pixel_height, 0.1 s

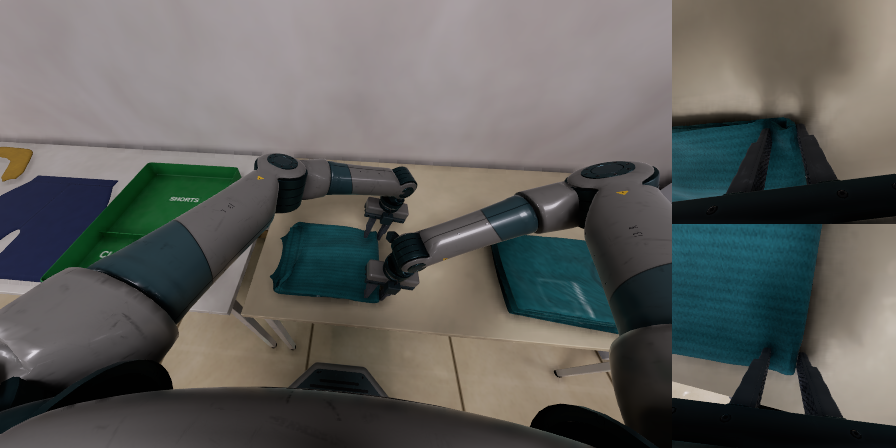R 116 694 265, -18 98 1, 98 18 -9, 37. L 132 693 486, -18 98 1, 98 18 -8, 36. Base. Head 5 52. Camera 711, 0 79 61, 100 0 0

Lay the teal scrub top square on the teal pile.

R373293017500500500495 L371234017500500499497 B500500500
